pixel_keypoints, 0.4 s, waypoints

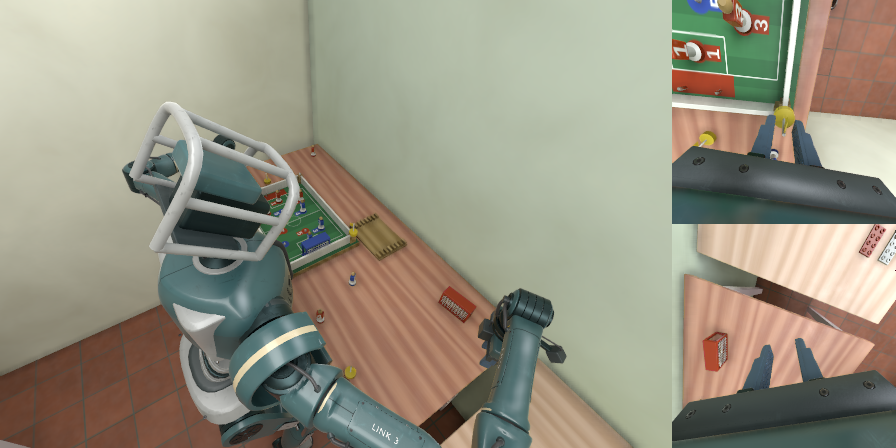R 348 300 713, -1 69 72, -41 65 -63, 32. L -411 -144 1281, -1 70 72, -91 30 -30, 25. Base. Camera 925, 1 -70 -72

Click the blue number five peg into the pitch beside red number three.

R670658500 L389388480390430478403423486 B500500500
